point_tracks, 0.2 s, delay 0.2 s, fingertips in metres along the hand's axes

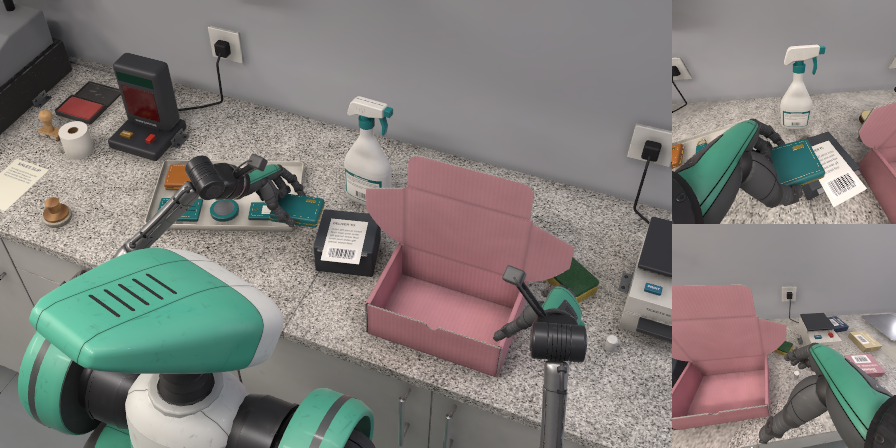R 301 144 1327, -33 27 91, 76 -49 42, 96, tips 15 -12 123, 21 106 124, 4 106 125, -13 107 122, -28 104 102. L -81 -34 1638, 60 65 47, -24 71 -67, 41, tips 15 -9 124, 15 -84 125, 6 -45 63, -10 -43 56, -22 -42 51. Base. Camera 1295, -5 -69 -72
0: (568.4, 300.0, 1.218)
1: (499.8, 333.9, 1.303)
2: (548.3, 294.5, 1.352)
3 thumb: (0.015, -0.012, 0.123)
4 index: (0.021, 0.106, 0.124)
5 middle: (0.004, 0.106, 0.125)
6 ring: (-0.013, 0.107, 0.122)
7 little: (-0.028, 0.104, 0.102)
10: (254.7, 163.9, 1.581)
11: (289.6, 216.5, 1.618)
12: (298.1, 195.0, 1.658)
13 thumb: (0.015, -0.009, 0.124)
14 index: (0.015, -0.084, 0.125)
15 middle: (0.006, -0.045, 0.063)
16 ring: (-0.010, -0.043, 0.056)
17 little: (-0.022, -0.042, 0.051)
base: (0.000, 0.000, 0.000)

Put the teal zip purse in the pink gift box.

0: (568.5, 300.1, 1.218)
1: (499.9, 334.0, 1.303)
2: (548.4, 294.7, 1.351)
10: (293.8, 186.5, 1.534)
11: (328.1, 239.2, 1.573)
12: (335.5, 222.5, 1.603)
13 thumb: (0.016, -0.022, 0.124)
14 index: (0.016, -0.071, 0.124)
17 little: (-0.021, -0.041, 0.052)
